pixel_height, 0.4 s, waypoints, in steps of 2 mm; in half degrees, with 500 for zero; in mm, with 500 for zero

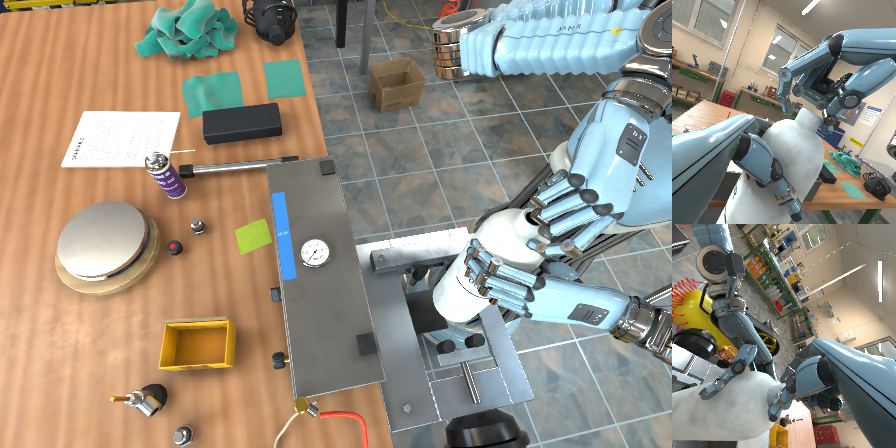R 291 413 214, -37 92 11, -26 0 -97, 19, tips 18 58 128, 16 120 128, 7 67 81, -9 62 67, -21 61 59. L 295 501 214, -13 43 89, 99 11 9, 96, tips 13 -36 128, 23 -149 126, 5 -148 127, -12 -148 122, -27 -141 106. Camera 1630, 2 89 45, 100 -3 0

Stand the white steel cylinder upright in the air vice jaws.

R534219609500500502501t498499500i500500500m501501500r499501504l500500503 L512246568499499501486t504480502i501524504m502515501r501506501l500499500
